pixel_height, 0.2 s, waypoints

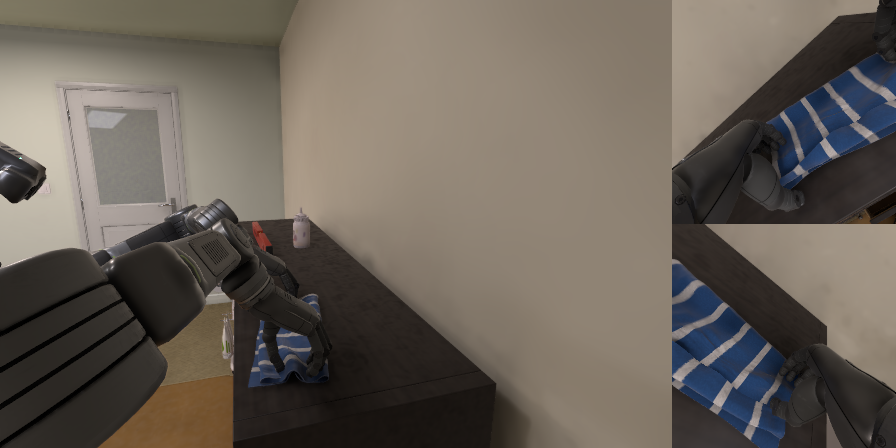R -70 330 496, -3 100 -1, 97 3 23, 35, tips 15 25 124, 21 75 125, 4 75 125, -12 70 121, -28 73 109. L -148 330 720, 1 100 0, -97 1 -22, 71, tips 15 -3 125, 21 -90 125, 4 -89 125, -13 -90 122, -27 -92 108. Camera 346, 0 20 98, 100 0 0

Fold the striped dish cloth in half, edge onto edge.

R296360017498500509501t500499500i500500500m500501500r500500500l500500500 L270303014499500502499t500500500i500501500m500500501r500500500l500500500
